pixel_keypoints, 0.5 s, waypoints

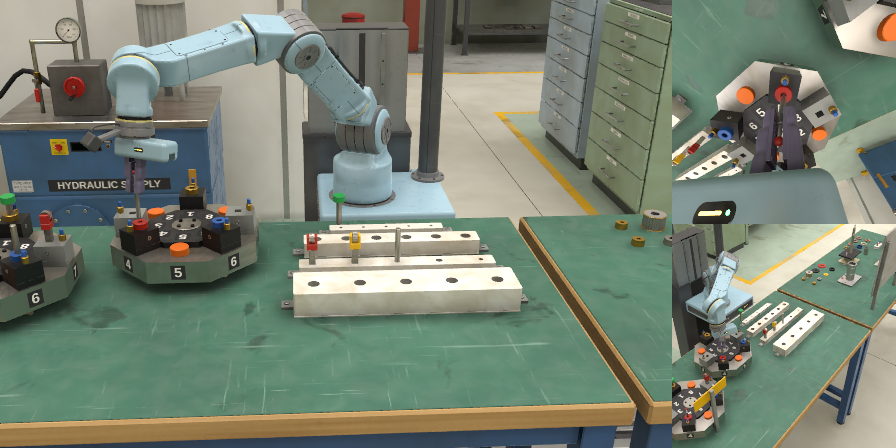R -360 -68 1326, -8 97 24, -93 -16 33, 7. Base. Camera 655, 0 -92 -40

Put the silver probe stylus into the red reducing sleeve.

R300349505304450504295448503 B500500500
